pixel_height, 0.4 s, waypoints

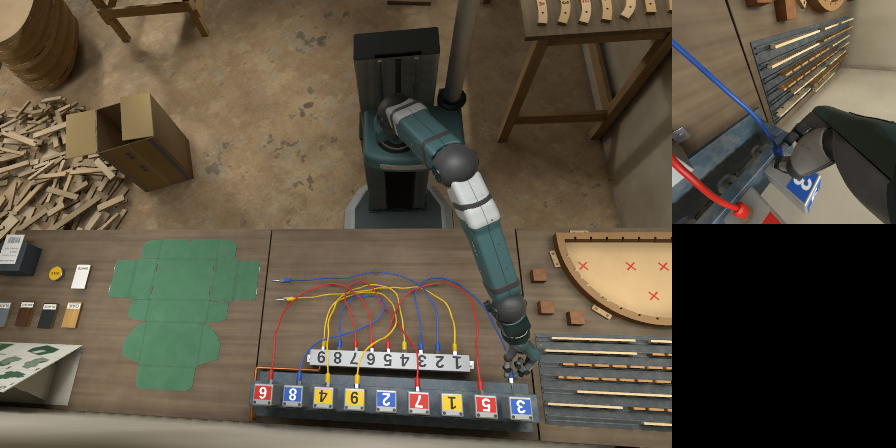R 295 1230 49, -37 66 -65, 92 35 -17, 0, tips 13 39 124, 15 63 125, 7 45 63. Base. Camera 1388, -13 92 37, 99 14 0

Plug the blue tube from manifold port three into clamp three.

R510374153500500500499t500507497i501493498m500500500 B500500500
